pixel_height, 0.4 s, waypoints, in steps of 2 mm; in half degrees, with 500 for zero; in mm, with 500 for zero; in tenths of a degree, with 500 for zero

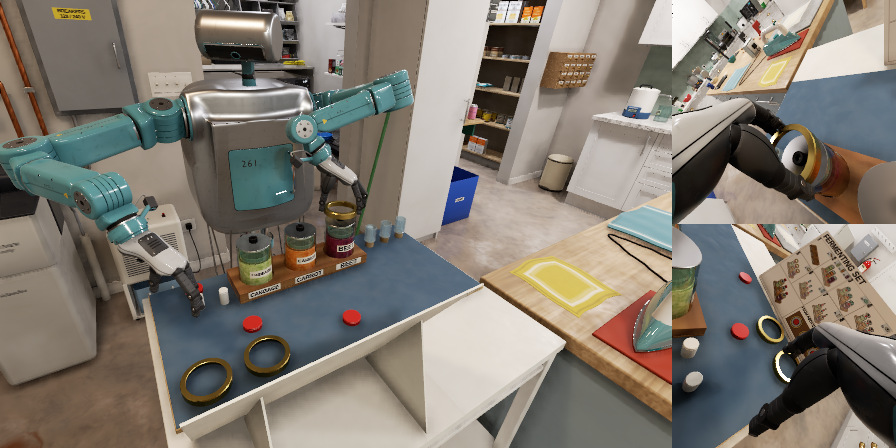R -288 455 508, 0 100 0, 91 -1 -42, 96, tips 15 -12 123, 21 101 126, 4 106 125. L 29 403 812, 0 100 0, -100 0 5, 83, tips 15 2 125, 21 -95 126, 4 -96 126. Base. Camera 1480, 2 49 87, 100 -4 0

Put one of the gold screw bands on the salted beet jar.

R175296512500501500500t500499500i500504499m500500500 L340210534503500499486t500490501i499507501m500504500 B500501500
